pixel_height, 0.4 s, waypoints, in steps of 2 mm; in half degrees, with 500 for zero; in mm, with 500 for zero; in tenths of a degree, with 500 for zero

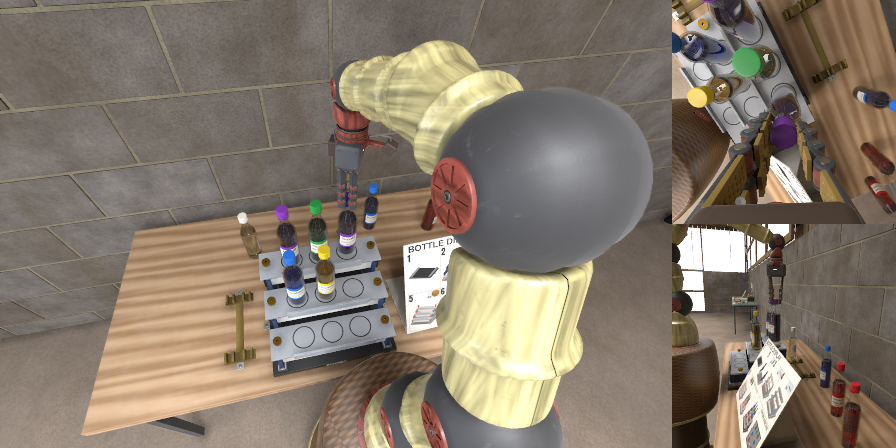R 33 536 526, 0 100 0, 24 0 97, 27. Base. Camera 1716, 0 77 63, 100 0 0

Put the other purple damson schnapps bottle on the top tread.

R348199585500500500489 B500499500
